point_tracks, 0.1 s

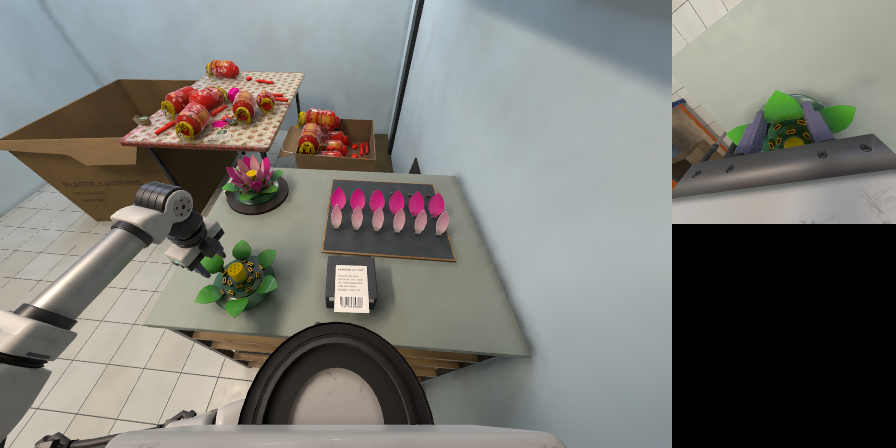R -314 101 573, -5 62 78, 34 -73 60, 50. Base. Head 0 50. Camera 569, 0 -64 -77
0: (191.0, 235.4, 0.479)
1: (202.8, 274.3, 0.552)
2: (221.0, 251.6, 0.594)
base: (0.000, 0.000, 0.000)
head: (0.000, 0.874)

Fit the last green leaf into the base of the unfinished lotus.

0: (191.4, 235.4, 0.480)
1: (203.9, 273.2, 0.555)
2: (220.5, 252.4, 0.593)
